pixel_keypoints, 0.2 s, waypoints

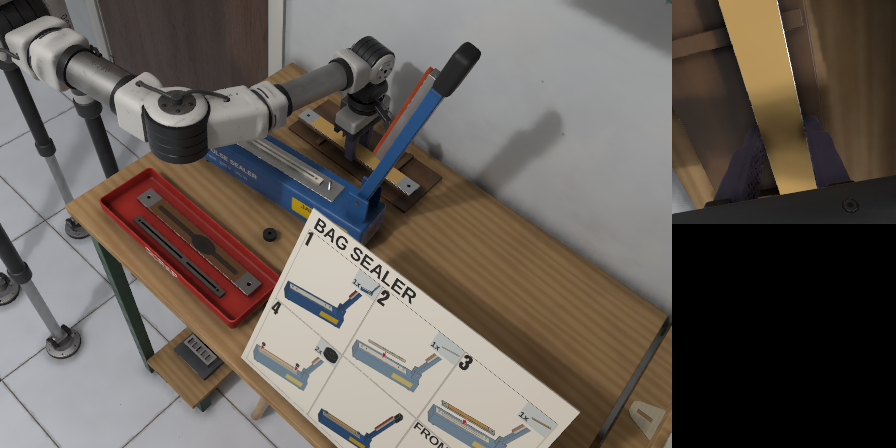R 43 -154 1217, -8 58 81, -66 58 -48, 33. Base. Camera 1725, 9 -59 -81

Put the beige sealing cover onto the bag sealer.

R522306477518370473512377486 B500500500
